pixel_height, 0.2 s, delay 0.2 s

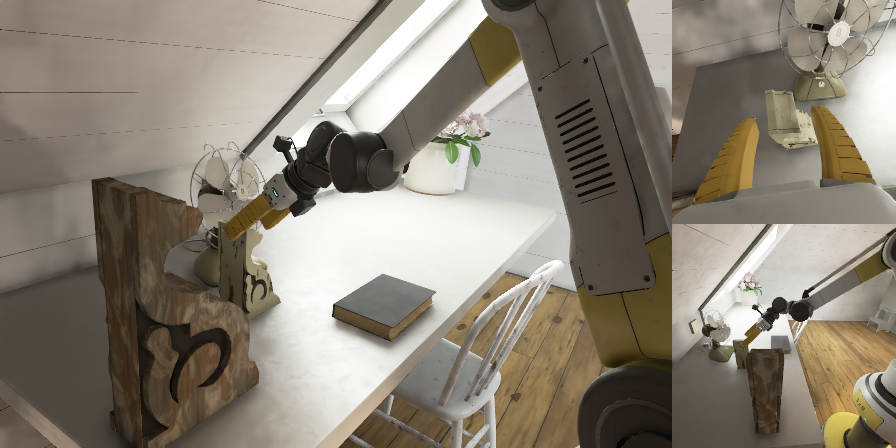R -142 316 882, -58 70 40, 57 0 82, 79. Camera 502, 3 32 95, 100 -8 0

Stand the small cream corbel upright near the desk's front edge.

R237237159500500500499
